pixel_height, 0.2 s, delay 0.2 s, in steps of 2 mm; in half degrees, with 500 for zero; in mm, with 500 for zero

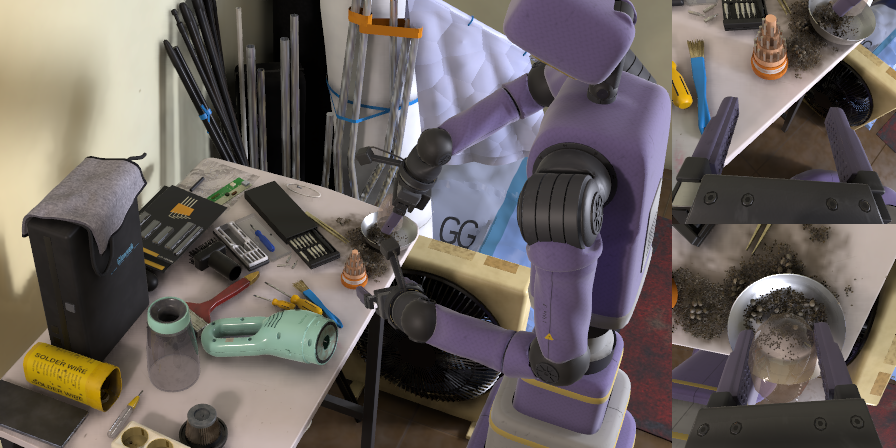R 130 1249 1500, -39 92 3, 9 0 100, 45. L 113 1230 1294, -27 45 85, 95 0 30, 68. Camera 1978, 2 65 76, 100 -3 0

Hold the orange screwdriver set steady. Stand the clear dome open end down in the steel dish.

R384226353500489500491 L383288374500500500500
